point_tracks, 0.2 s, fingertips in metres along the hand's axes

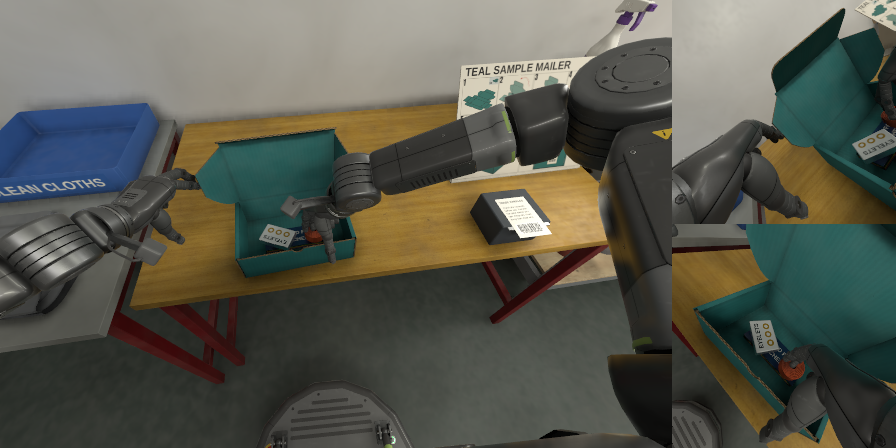R -36 38 607, -2 79 61, -48 -55 69, 96, tips 15 -11 123, 24 104 124, 5 103 126, -10 40 66, -21 39 59. L -289 -25 538, 8 21 97, -17 97 -19, 96, tips 15 10 123, 21 -103 125, 6 -104 125, -10 -40 66, -21 -39 59. Base. Head -5 49. Camera 569, 1 -61 -79
0: (317.5, 193.5, 0.534)
1: (330.9, 256.9, 0.568)
2: (307.7, 225.6, 0.647)
3 thumb: (0.015, -0.011, 0.123)
4 index: (0.024, 0.104, 0.124)
5 middle: (0.005, 0.103, 0.126)
6 ring: (-0.010, 0.040, 0.066)
7 little: (-0.021, 0.039, 0.059)
10: (139.5, 189.9, 0.421)
11: (178.3, 239.2, 0.527)
12: (194.7, 182.1, 0.550)
13 thumb: (0.015, 0.010, 0.123)
14 index: (0.021, -0.103, 0.125)
15 middle: (0.006, -0.104, 0.125)
16 ring: (-0.010, -0.040, 0.066)
17 little: (-0.021, -0.039, 0.059)
base: (0.000, 0.000, 0.000)
head: (-0.083, 0.851)

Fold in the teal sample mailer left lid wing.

0: (318.2, 195.9, 0.540)
1: (331.8, 259.0, 0.570)
2: (308.7, 228.7, 0.652)
3 thumb: (0.015, -0.011, 0.124)
4 index: (0.024, 0.105, 0.125)
5 middle: (0.006, 0.112, 0.125)
7 little: (-0.022, 0.039, 0.059)
10: (152.6, 189.6, 0.415)
11: (187.8, 241.6, 0.518)
12: (207.8, 184.6, 0.543)
14 index: (0.025, -0.105, 0.124)
head: (-0.084, 0.851)
